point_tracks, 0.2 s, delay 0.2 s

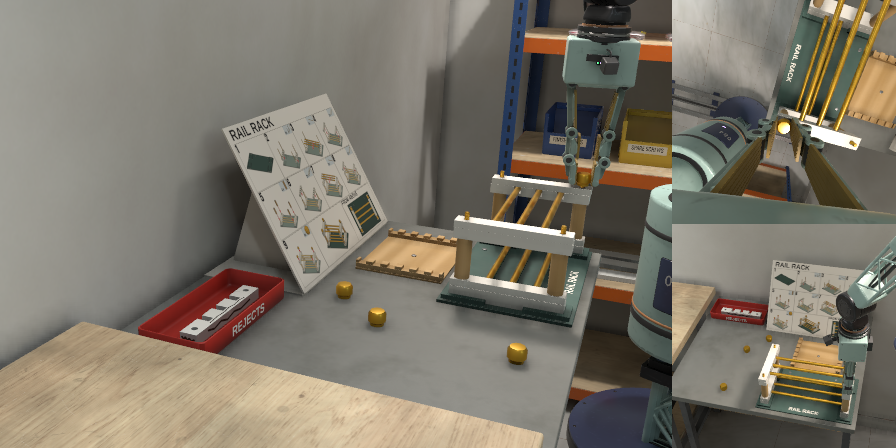R 461 -98 1396, -3 95 32, -97 -11 22, 26. Base. Camera 1316, 3 -95 -32
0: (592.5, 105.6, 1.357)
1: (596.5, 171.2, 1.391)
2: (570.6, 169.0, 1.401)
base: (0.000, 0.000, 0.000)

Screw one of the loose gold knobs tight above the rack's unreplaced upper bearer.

0: (592.4, 106.2, 1.357)
1: (599.1, 172.9, 1.383)
2: (568.1, 168.3, 1.410)
